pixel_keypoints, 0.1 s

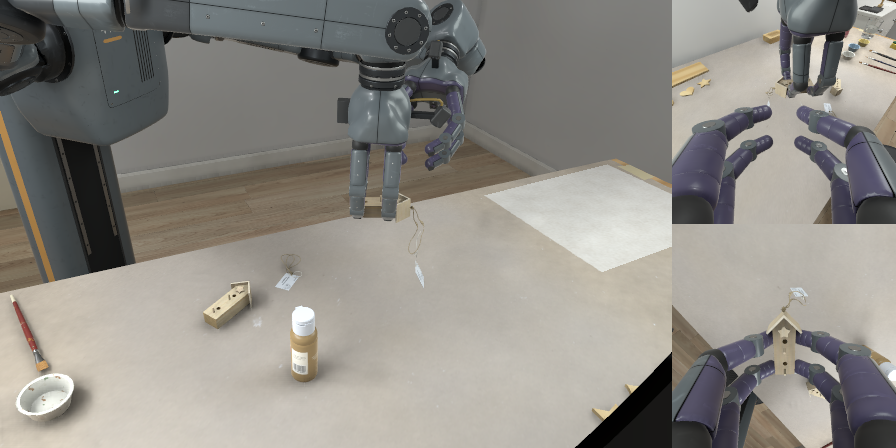R 56 -31 779, -2 85 53, -11 52 -85, 19, tips 22 -18 175, 22 20 175, -22 20 175, -22 -19 175. L 131 -119 857, -28 89 -36, -94 -19 28, 30, tips 22 24 176, 22 -25 176, -22 -24 176, -22 24 176. Camera 525, 2 -85 -52

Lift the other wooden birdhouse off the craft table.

R544343483537454476541466492t500530485i500458477m500458477r500541478 L595302500565387500593393501t500500500i500500500m500500500r500499500
